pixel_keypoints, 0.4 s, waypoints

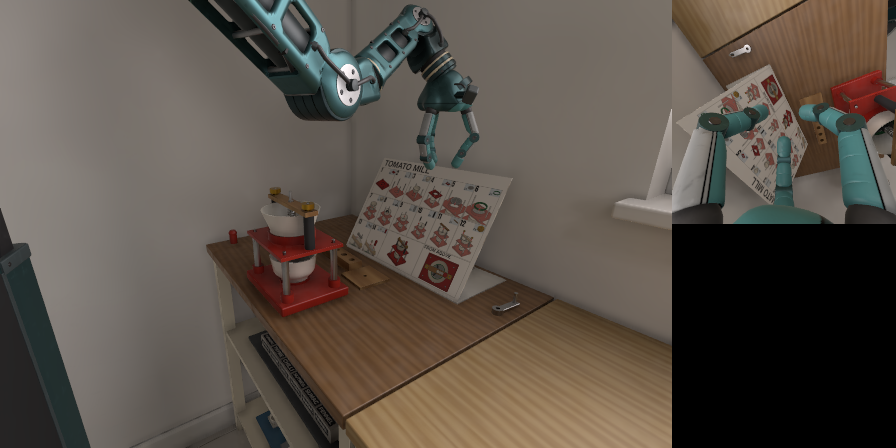R 206 -127 689, 2 94 34, -94 -10 33, 43, tips 0 -30 153, 26 15 153, -26 15 152. Base. Camera 420, -1 -95 -32

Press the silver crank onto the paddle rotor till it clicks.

R694286406705393404663390421t500501500i501500500m501499501 B500500500
